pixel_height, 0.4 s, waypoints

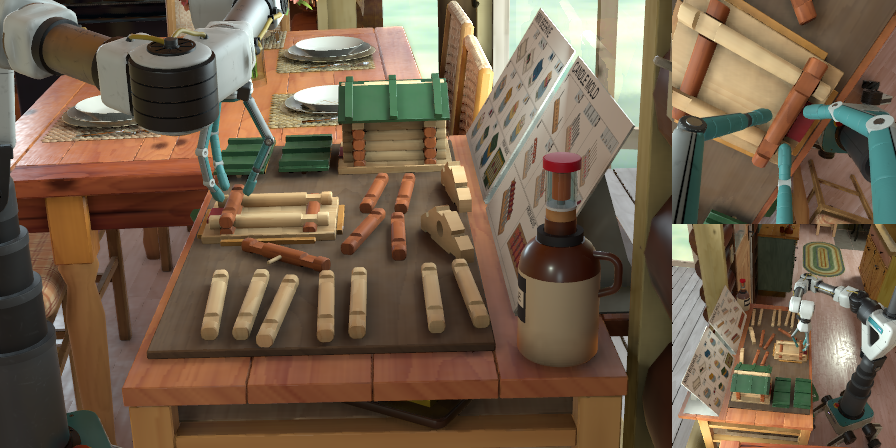R -185 548 1645, 0 100 -1, -100 0 5, 42, tips 0 -22 201, 26 16 200, -26 16 200. Base. Camera 620, -2 35 94, 100 4 0

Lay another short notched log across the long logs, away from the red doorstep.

R280164096500507500515t500488499i504501499m495502499 B500500500
